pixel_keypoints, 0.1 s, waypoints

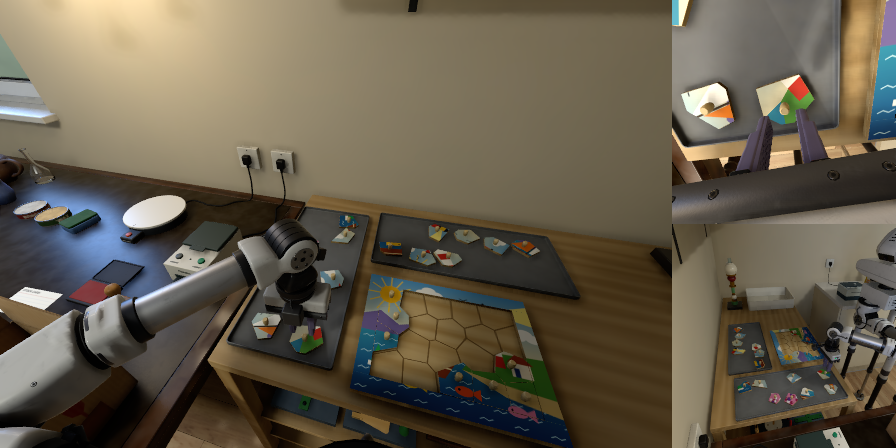R -67 208 540, 0 78 62, 99 10 -13, 27. Base. Camera 562, 0 -78 -62

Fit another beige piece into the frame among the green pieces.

R463613543 B500500500
